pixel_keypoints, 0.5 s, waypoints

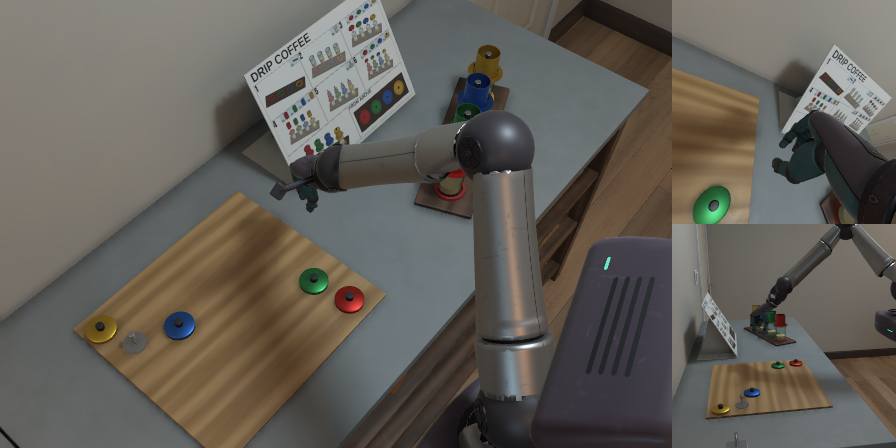R -58 -46 1492, 0 60 80, -44 -72 54, 8, tips 15 31 124, 15 64 126, 7 43 74, -10 40 66, -21 39 60. Base. Camera 2180, 0 -60 -80

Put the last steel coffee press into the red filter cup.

R370499465384564468373547468t500499500i499500500m500500500r500500500l500500499 B500500500
